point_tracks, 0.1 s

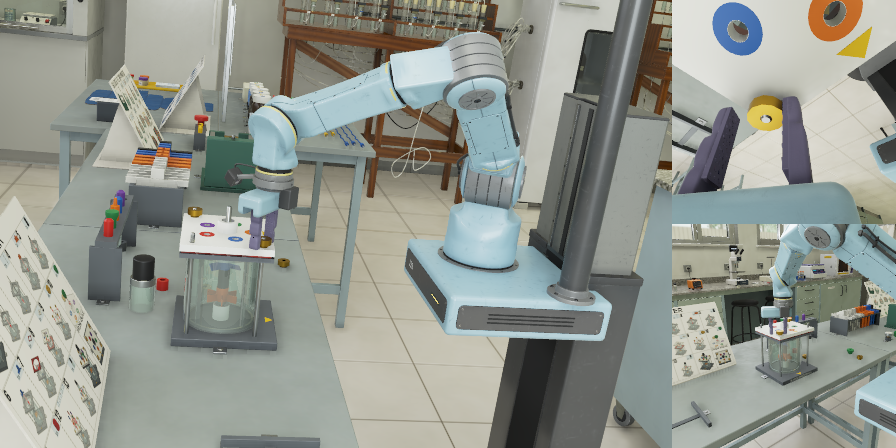R -118 21 1378, -12 95 29, 41 -22 88, 38. Base. Camera 1421, 12 -95 -29
0: (273.6, 167.8, 1.344)
1: (258.3, 239.1, 1.353)
2: (274.8, 231.4, 1.404)
base: (0.000, 0.000, 0.000)

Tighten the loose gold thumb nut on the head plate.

0: (273.7, 167.1, 1.347)
1: (259.6, 238.4, 1.355)
2: (273.8, 230.2, 1.408)
